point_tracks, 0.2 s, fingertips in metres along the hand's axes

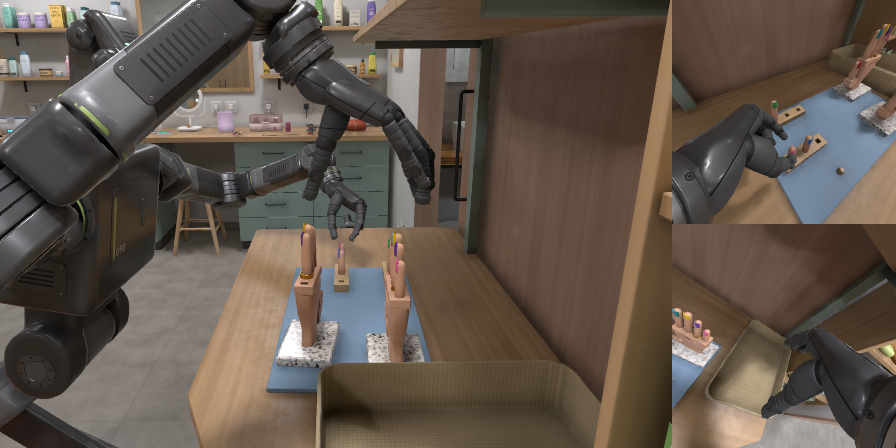R 31 -37 555, 1 96 29, 100 0 -5, 96, tips 15 -12 123, 21 106 124, 4 106 125, -13 107 122, -28 104 102. L 17 24 1176, -17 93 -32, -95 -7 30, 15, tips 15 -26 124, 15 -68 126, 7 -44 73, -10 -41 66, -21 -39 60. Camera 475, -1 -95 -30
0: (364.4, 72.9, 0.521)
1: (310.5, 188.8, 0.558)
2: (418.1, 188.6, 0.552)
3 thumb: (0.015, -0.012, 0.123)
4 index: (0.021, 0.106, 0.124)
5 middle: (0.004, 0.106, 0.125)
6 ring: (-0.013, 0.107, 0.122)
7 little: (-0.028, 0.104, 0.102)
10: (351.1, 185.9, 1.215)
11: (335.3, 232.9, 1.181)
12: (349.8, 234.1, 1.171)
13 thumb: (0.015, -0.026, 0.124)
14 index: (0.015, -0.068, 0.126)
15 middle: (0.007, -0.044, 0.073)
16 ring: (-0.010, -0.041, 0.066)
17 little: (-0.021, -0.039, 0.060)

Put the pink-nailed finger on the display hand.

0: (364.6, 73.1, 0.520)
1: (310.6, 189.0, 0.558)
2: (418.3, 188.8, 0.552)
10: (349.6, 178.5, 1.193)
11: (335.5, 228.5, 1.179)
12: (350.1, 229.8, 1.168)
15 middle: (0.007, -0.044, 0.074)
16 ring: (-0.010, -0.041, 0.065)
17 little: (-0.021, -0.039, 0.059)
